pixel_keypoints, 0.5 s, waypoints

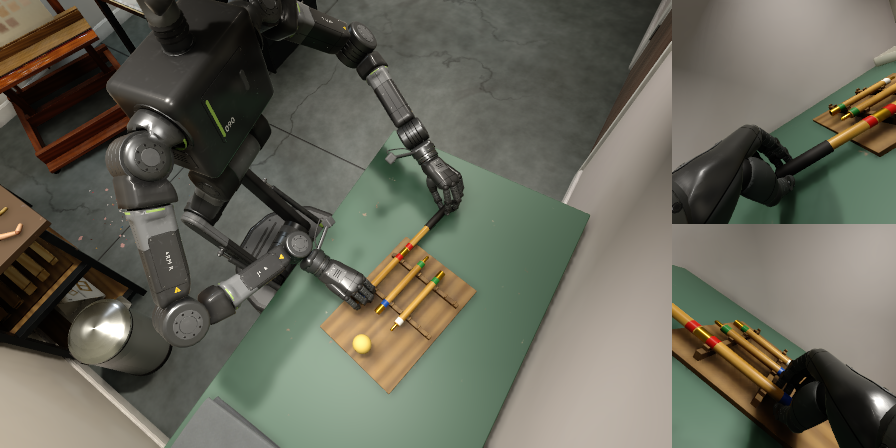R 75 177 1078, 48 55 69, 70 24 -68, 16, tips 11 28 124, 22 61 125, 4 59 125, -10 52 117, -28 59 109. L 302 -47 1163, 25 83 50, -51 -33 80, 14, tips 14 -33 124, 22 -63 127, 3 -62 126, -12 -48 116, -28 -55 110. Base. Camera 1860, -11 -45 -89

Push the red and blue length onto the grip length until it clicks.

R503564486516590497535601478t503486500i499518500m500520500r499525504l499518501 L601416499604472494609474504t505475490i499512496m501511495r500500500l500500500 B500499500
